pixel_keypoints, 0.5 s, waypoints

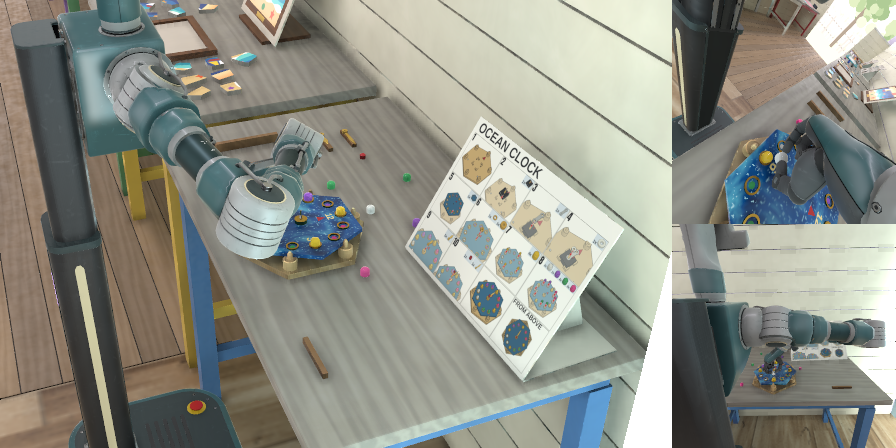R -140 -20 1795, 1 83 55, -62 -43 66, 6, tips 18 31 107, 18 59 109, 7 45 63, -10 43 56, -22 42 51. Base. Camera 1049, 0 -83 -55

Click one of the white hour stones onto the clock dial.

R418406528425486528419480526t500510494i502489494m500499501r500500500l500500500 B500500500
